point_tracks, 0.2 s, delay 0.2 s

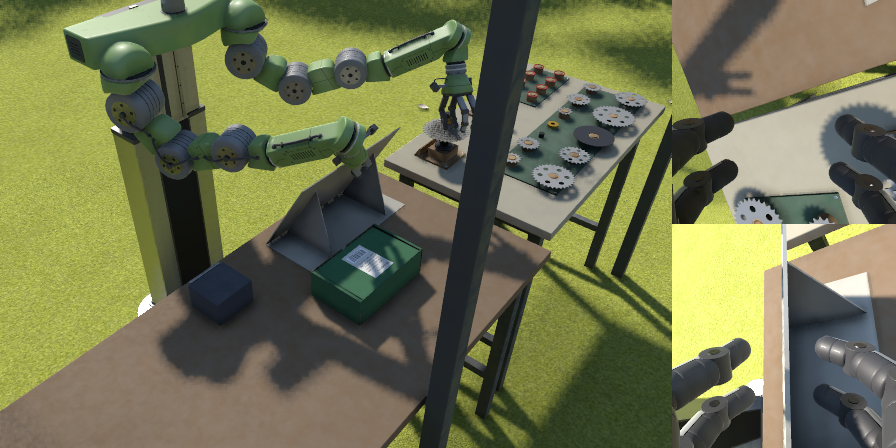R 42 -175 1751, 7 11 99, 67 73 -13, 42, tips 19 -29 146, 18 29 147, -18 28 147, -18 -29 146. L 361 -288 1888, 11 96 28, -43 -20 88, 66, tips 19 41 147, 18 -41 147, -18 -40 146, -18 41 147. Base. Camera 2002, 1 -78 -63
0: (348.4, 148.6, 1.632)
1: (343.0, 150.5, 1.755)
2: (358.3, 166.8, 1.747)
3: (0.019, -0.029, 0.146)
4: (0.018, 0.029, 0.147)
5: (-0.018, 0.028, 0.147)
6: (-0.018, -0.029, 0.146)
10: (455.8, 83.4, 1.855)
11: (449.6, 123.9, 1.926)
12: (467.2, 125.9, 1.850)
13: (0.019, 0.041, 0.147)
14: (0.018, -0.041, 0.147)
15: (-0.018, -0.040, 0.146)
16: (-0.018, 0.041, 0.147)
base: (0.000, 0.000, 0.000)

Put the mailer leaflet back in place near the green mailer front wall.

0: (346.5, 139.6, 1.566)
1: (346.8, 137.4, 1.689)
2: (363.6, 156.6, 1.678)
3: (0.019, -0.032, 0.146)
4: (0.018, 0.032, 0.147)
5: (-0.018, 0.033, 0.147)
6: (-0.018, -0.032, 0.146)
10: (455.8, 83.3, 1.855)
11: (449.5, 123.9, 1.926)
12: (467.2, 125.9, 1.850)
15: (-0.018, -0.041, 0.146)
